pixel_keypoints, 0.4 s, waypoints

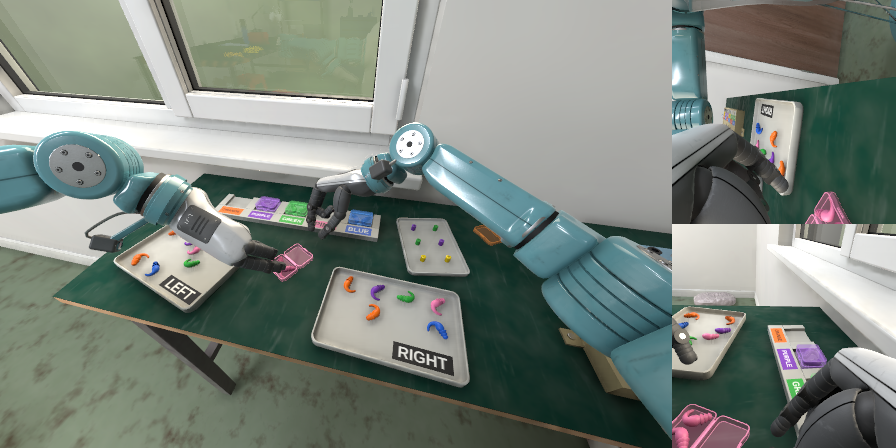R -35 9 460, -40 89 24, -73 -46 51, 6, tips 15 32 124, 15 62 126, 6 44 74. L -118 50 384, 33 31 89, -81 -39 43, 40, tips 15 -9 125, 15 -84 126, 7 -44 74. Base. Camera 357, 0 -74 -67

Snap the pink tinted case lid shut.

R506419500485509504478502497t500500500i500500500m500500500 L349549526416544509434572503t500500500i500500500m500500500
